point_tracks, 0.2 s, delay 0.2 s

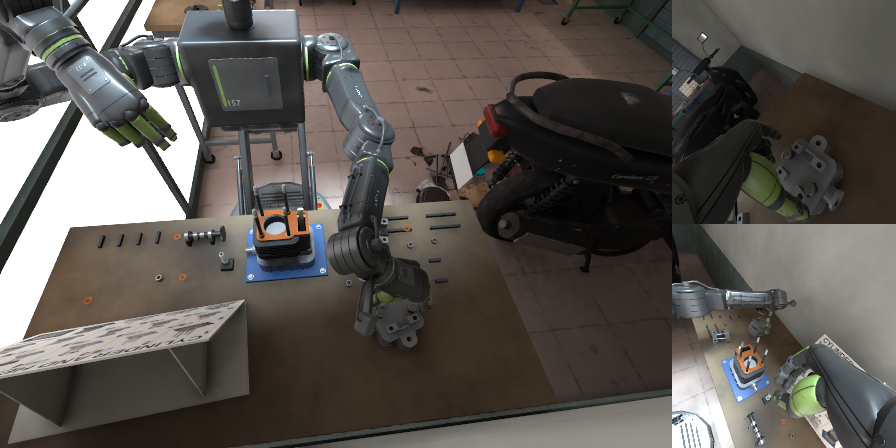R -285 -148 514, 16 39 91, 66 64 -39, 6, tips 15 37 124, 24 57 125, 6 57 126, -10 40 66, -22 40 59. L 128 161 622, -1 54 84, -100 -4 1, 72, tips 15 12 123, 15 -106 123, 6 -44 74, -10 -40 66, -22 -39 59. Base. Camera 1498, 3 -55 -83
0: (100.9, 73.4, 0.405)
1: (158.4, 129.5, 0.519)
2: (165.3, 137.6, 0.509)
3: (0.015, 0.037, 0.124)
4: (0.024, 0.057, 0.125)
5: (0.006, 0.057, 0.126)
6: (-0.010, 0.040, 0.066)
7: (-0.022, 0.040, 0.059)
10: (412.5, 280.6, 0.521)
11: (376.1, 302.6, 0.623)
12: (422.1, 304.3, 0.622)
13: (0.015, 0.012, 0.123)
14: (0.015, -0.106, 0.123)
15: (0.006, -0.044, 0.074)
16: (-0.010, -0.040, 0.066)
17: (-0.022, -0.039, 0.059)
base: (0.000, 0.000, 0.000)

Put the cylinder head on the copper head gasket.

0: (100.9, 73.5, 0.405)
1: (158.4, 129.6, 0.519)
2: (165.3, 137.8, 0.509)
5: (0.006, 0.057, 0.125)
10: (412.4, 281.6, 0.523)
11: (376.1, 303.0, 0.625)
12: (422.1, 304.9, 0.624)
17: (-0.021, -0.040, 0.059)
